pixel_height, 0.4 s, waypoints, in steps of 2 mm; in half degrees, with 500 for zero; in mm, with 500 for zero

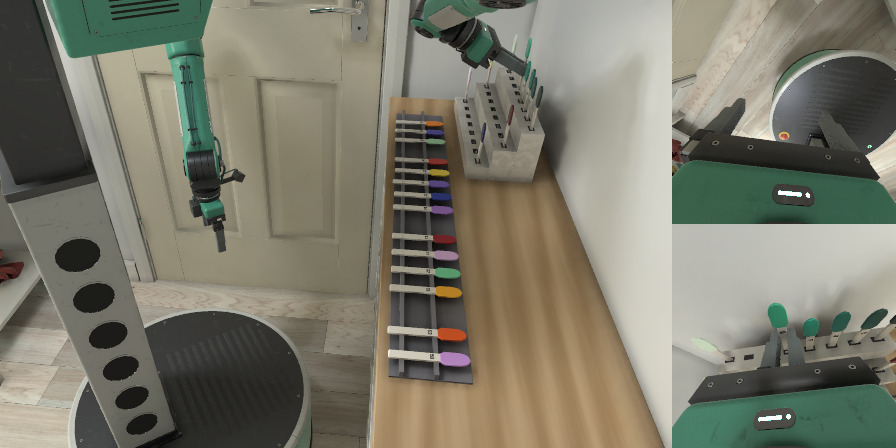R 373 413 1033, 88 47 -8, -10 0 -100, 11. L -308 886 1077, 0 100 0, 47 0 -88, 110. Camera 1412, 1 62 78, 100 -1 0

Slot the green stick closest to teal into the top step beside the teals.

R519068498500500500497 L213233263500500500500
